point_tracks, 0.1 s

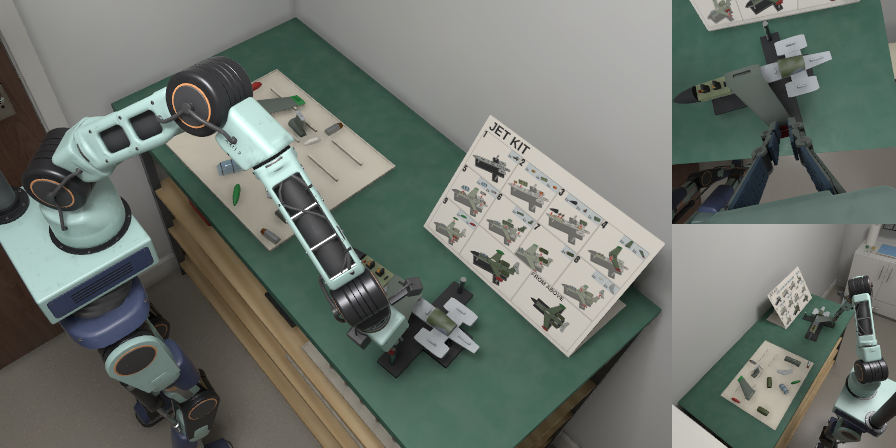R 96 207 1194, 22 36 90, 73 55 -40, 15. Base. Camera 1203, 0 -60 -80
0: (376.4, 321.0, 1.086)
1: (379.8, 329.9, 1.201)
2: (394.5, 341.9, 1.187)
base: (0.000, 0.000, 0.000)

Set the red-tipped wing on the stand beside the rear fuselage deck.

0: (377.4, 330.8, 1.090)
1: (381.7, 339.7, 1.205)
2: (395.4, 350.9, 1.191)
